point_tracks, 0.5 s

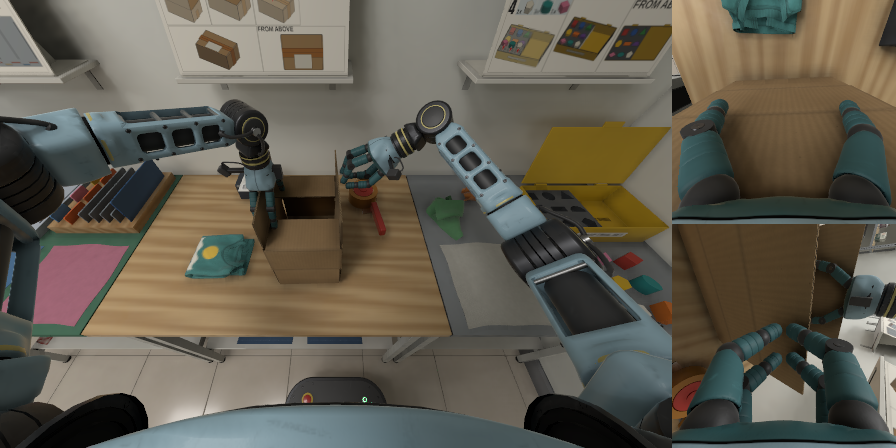R 29 -118 565, -79 40 47, -62 -47 -63, 3, tips 19 -10 131, 19 10 131, -19 10 131, -19 -10 131. L -171 -52 594, 0 62 79, 0 -79 62, 112, tips 19 66 131, 19 -66 131, -19 -66 131, -19 66 131. Base. Head 0 52. Camera 639, 0 -62 -79
0: (389.9, 149.6, 0.509)
1: (349.3, 178.7, 0.572)
2: (343.9, 173.2, 0.558)
3: (0.019, -0.010, 0.131)
4: (0.019, 0.010, 0.131)
5: (-0.019, 0.010, 0.131)
6: (-0.019, -0.010, 0.131)
10: (257.8, 166.2, 0.500)
11: (274.2, 186.3, 0.635)
12: (265.5, 223.0, 0.554)
13: (0.019, 0.066, 0.131)
14: (0.019, -0.066, 0.131)
15: (-0.019, -0.066, 0.131)
16: (-0.019, 0.066, 0.131)
base: (0.000, 0.000, 0.000)
head: (0.001, 0.900)

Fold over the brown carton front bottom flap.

0: (383.6, 148.6, 0.507)
1: (344.1, 178.3, 0.572)
2: (338.5, 172.8, 0.558)
3: (0.019, -0.009, 0.131)
5: (-0.019, 0.009, 0.131)
10: (258.3, 166.7, 0.502)
11: (274.6, 186.7, 0.637)
12: (265.8, 223.4, 0.555)
13: (0.018, 0.065, 0.131)
16: (-0.019, 0.064, 0.132)
